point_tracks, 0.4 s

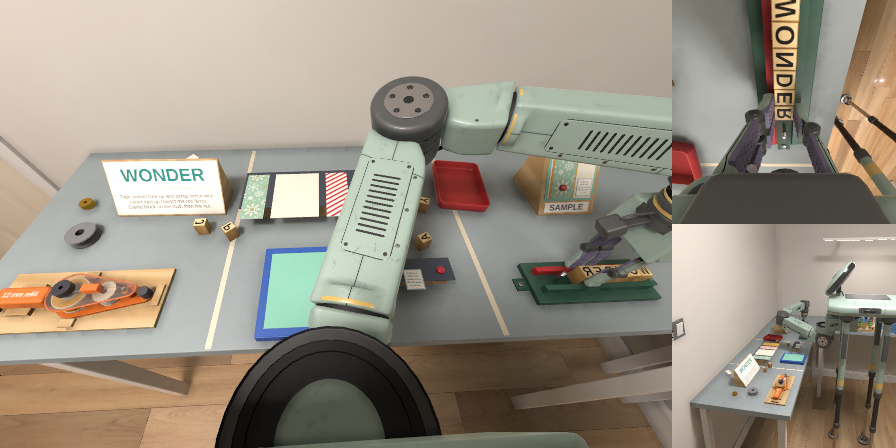R 439 78 458, 0 62 79, 5 79 -62, 23. Base. Head -3 52. Camera 461, 0 -62 -79
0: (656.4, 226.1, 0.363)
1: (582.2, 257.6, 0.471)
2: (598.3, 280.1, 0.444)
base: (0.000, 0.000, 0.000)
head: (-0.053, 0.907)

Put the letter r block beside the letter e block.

0: (655.8, 226.7, 0.365)
1: (579.2, 254.4, 0.477)
2: (600.9, 284.6, 0.441)
head: (-0.055, 0.905)
